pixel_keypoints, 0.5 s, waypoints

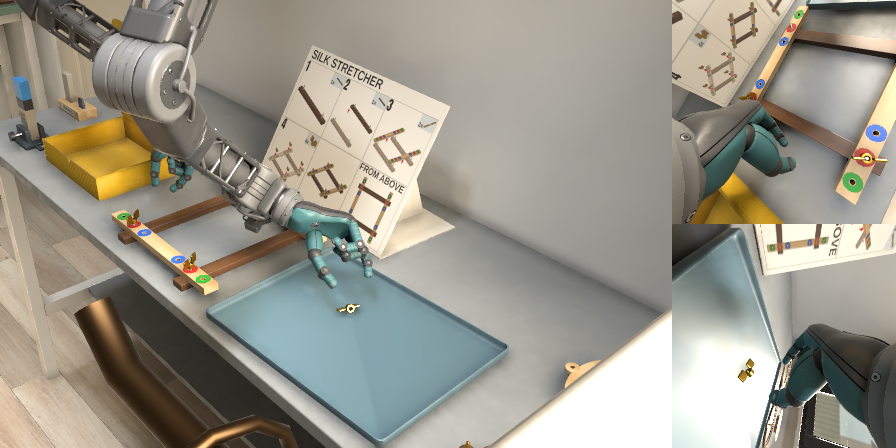R 22 82 1294, 37 85 -37, 90 -23 36, 31, tips 15 15 125, 15 78 125, 7 44 74, -10 40 66. L -338 -81 1585, -42 82 39, -89 -28 -37, 10, tips 15 -29 124, 16 -64 125, 6 -43 74, -10 -40 66. Base. Camera 1599, 0 -86 -51

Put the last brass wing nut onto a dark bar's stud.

R484521518497619520522607519t500501500i500499500m500500500r500500500 L351360500324435501336440499t500500500i500500500m500500500r501500500
